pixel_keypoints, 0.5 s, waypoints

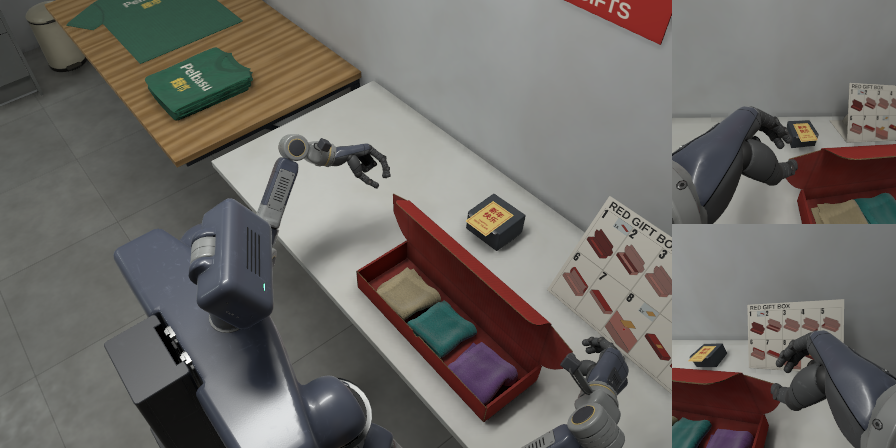R 484 254 1220, -15 -7 99, 86 -50 9, 24, tips 15 28 124, 24 67 125, 6 66 125, -10 40 66, -22 39 59. L 112 -117 1587, 66 73 20, -68 68 -27, 24, tips 15 -27 125, 23 -66 126, 6 -66 125, -10 -41 66, -22 -39 59. Base. Camera 1382, -7 -67 -74

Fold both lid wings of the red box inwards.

R789691529739696518751681525t501500500i500500500m500500500r500500500l500500500 L531374513542443514557429517t500500500i499500500m500500500r500500500l500500499 B500500500
